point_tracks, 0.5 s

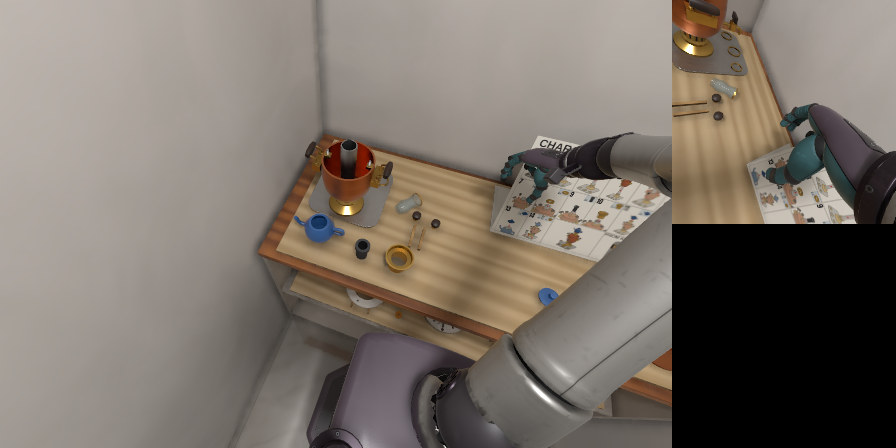R 455 -96 772, 3 52 85, -37 -79 49, 72, tips 15 3 124, 24 90 125, 6 91 125, -10 40 66, -21 39 60. Base. Camera 858, 0 -51 -86
0: (544.4, 149.6, 0.669)
1: (530.4, 198.3, 0.749)
2: (506.1, 171.4, 0.794)
3: (0.015, 0.003, 0.124)
4: (0.024, 0.090, 0.125)
5: (0.006, 0.091, 0.125)
6: (-0.010, 0.040, 0.066)
7: (-0.021, 0.039, 0.060)
base: (0.000, 0.000, 0.000)

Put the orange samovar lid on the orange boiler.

0: (619.3, 196.9, 0.630)
1: (585.7, 244.3, 0.709)
2: (570.7, 210.8, 0.757)
3: (0.015, 0.004, 0.124)
6: (-0.010, 0.040, 0.065)
7: (-0.021, 0.039, 0.059)
